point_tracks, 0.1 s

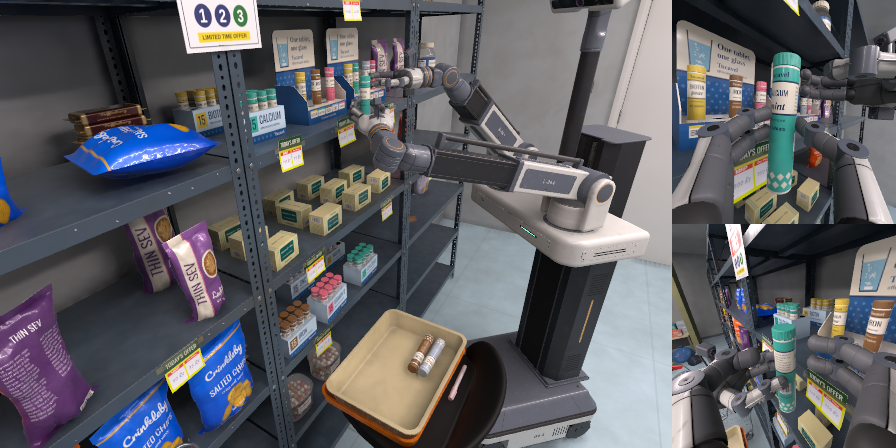R 107 -401 1077, -92 21 -34, -39 -39 83, 46, tips 0 -32 130, 12 31 130, -12 31 130. L 85 -341 1086, -17 -71 68, 98 -12 13, 23, tips 0 19 145, 12 -20 146, -12 -21 146. Camera 1657, -4 -89 -45
0: (409.3, 77.7, 1.118)
1: (378.8, 82.0, 1.050)
2: (367.6, 80.0, 1.105)
3: (0.000, -0.032, 0.130)
4: (0.012, 0.031, 0.130)
5: (-0.012, 0.031, 0.130)
10: (375.4, 126.0, 1.005)
11: (372.3, 102.6, 1.089)
12: (357.7, 103.8, 1.084)
13: (0.000, 0.019, 0.145)
14: (0.012, -0.020, 0.146)
15: (-0.012, -0.021, 0.146)

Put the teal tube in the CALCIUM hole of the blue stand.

0: (404.1, 78.1, 1.112)
1: (373.1, 81.8, 1.043)
2: (362.0, 80.1, 1.099)
3: (0.000, -0.033, 0.130)
4: (0.012, 0.032, 0.131)
5: (-0.012, 0.032, 0.131)
10: (375.4, 125.8, 1.005)
11: (369.7, 102.7, 1.088)
12: (360.3, 103.5, 1.085)
13: (0.000, 0.000, 0.137)
14: (0.012, -0.005, 0.141)
15: (-0.012, -0.005, 0.140)
